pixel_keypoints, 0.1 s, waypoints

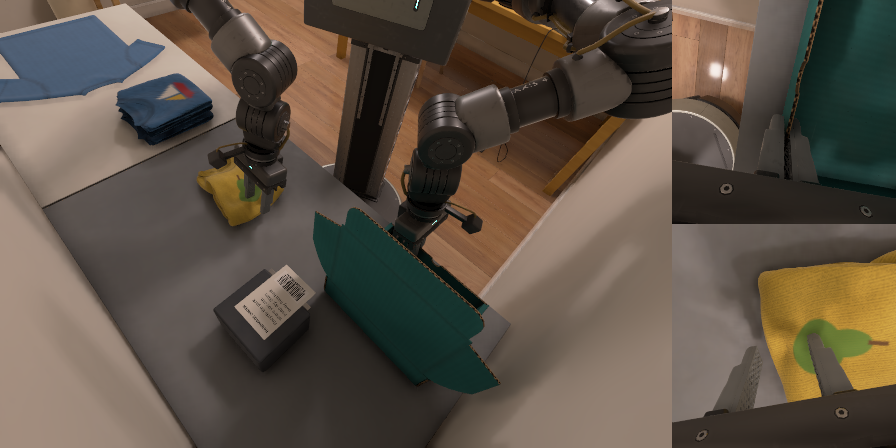R -171 -52 734, -22 64 73, -69 -64 35, 45. L 161 56 692, 2 67 74, -72 53 -45, 3. Base. Camera 625, 10 -56 -82

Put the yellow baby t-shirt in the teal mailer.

R424400505430478504412450504 L587478498572545497581533501 B500500500
